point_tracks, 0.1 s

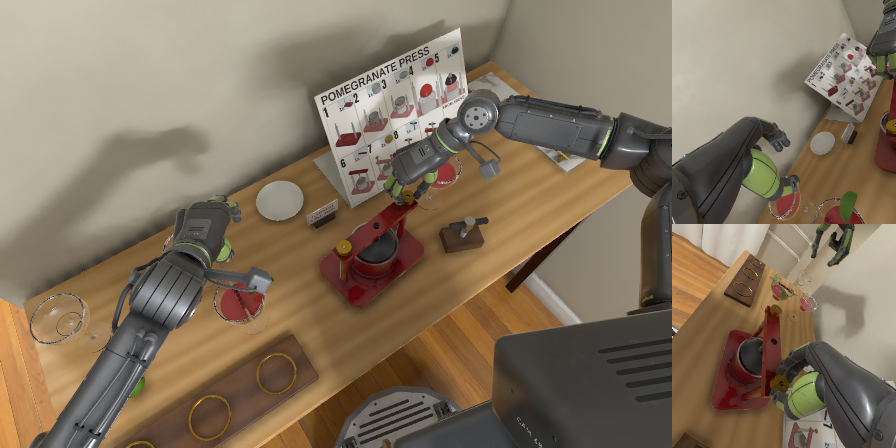R 151 -60 863, 1 48 88, -96 24 -12, 19, tips 19 30 123, 23 66 125, 4 63 124, -10 40 61, -21 40 54. L -177 19 693, 2 20 98, 0 98 -20, 44, tips 15 -18 124, 24 -77 125, 7 -76 125, -10 -41 66, -21 -40 59. Base. Camera 915, -2 -50 -87
0: (416.9, 158.2, 0.758)
1: (416.7, 191.9, 0.865)
2: (398.7, 196.2, 0.860)
3: (0.019, 0.030, 0.123)
4: (0.023, 0.066, 0.125)
5: (0.004, 0.063, 0.124)
6: (-0.010, 0.040, 0.061)
7: (-0.021, 0.040, 0.054)
10: (205.5, 219.4, 0.576)
11: (227.8, 253.4, 0.687)
12: (229.8, 215.7, 0.700)
13: (0.015, -0.018, 0.124)
14: (0.024, -0.077, 0.125)
15: (0.007, -0.076, 0.125)
16: (-0.010, -0.041, 0.066)
17: (-0.021, -0.040, 0.059)
base: (0.000, 0.000, 0.000)

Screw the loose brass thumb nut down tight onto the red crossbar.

0: (417.0, 156.0, 0.755)
1: (413.6, 192.4, 0.860)
2: (401.4, 191.5, 0.861)
3: (0.017, 0.063, 0.109)
4: (0.021, 0.045, 0.118)
5: (0.006, 0.048, 0.117)
6: (-0.010, 0.040, 0.058)
7: (-0.021, 0.040, 0.052)
10: (205.5, 219.2, 0.577)
11: (227.8, 253.2, 0.688)
12: (229.7, 215.6, 0.701)
15: (0.007, -0.077, 0.125)
16: (-0.010, -0.040, 0.066)
17: (-0.021, -0.040, 0.060)
